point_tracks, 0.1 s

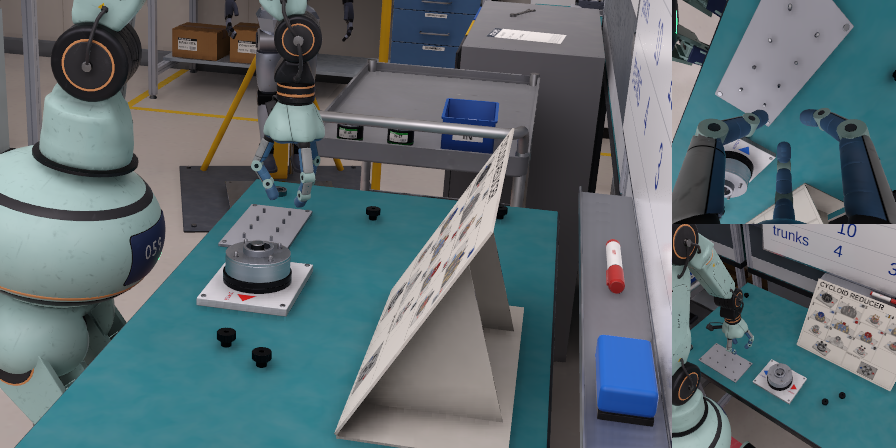R -70 -50 1788, -5 94 33, 100 7 -5, 43, tips 0 -29 147, 25 15 147, -26 15 147. Base. Camera 656, 5 -94 -34
0: (293.8, 118.4, 1.748)
1: (271.6, 190.2, 1.790)
2: (310.6, 192.9, 1.787)
3: (0.000, -0.029, 0.147)
4: (0.025, 0.015, 0.147)
5: (-0.026, 0.015, 0.147)
base: (0.000, 0.000, 0.000)

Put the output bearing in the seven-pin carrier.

0: (293.8, 112.6, 1.813)
1: (275.5, 181.9, 1.856)
2: (307.3, 184.0, 1.853)
3: (0.000, -0.024, 0.146)
4: (0.019, 0.012, 0.145)
5: (-0.020, 0.012, 0.145)
